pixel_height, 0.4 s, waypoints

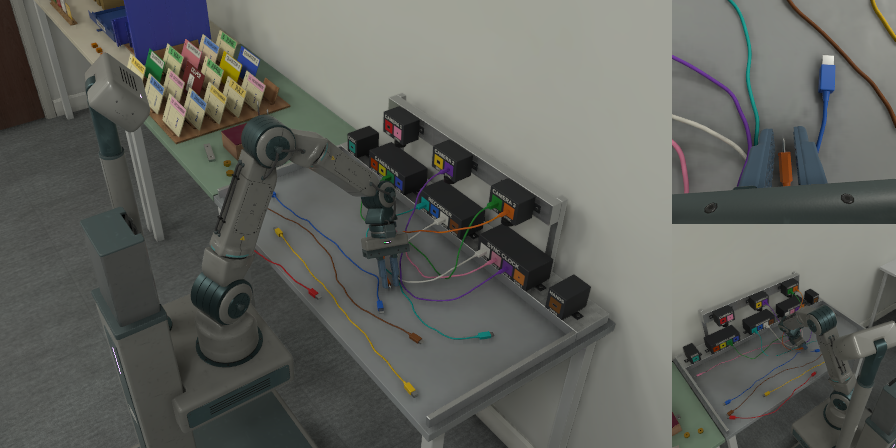R 111 1259 1370, 12 86 -49, -96 -1 -27, 17. Base. Camera 1279, -1 62 79, 100 2 0

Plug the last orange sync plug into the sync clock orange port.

R386276015500500500500 B500500500
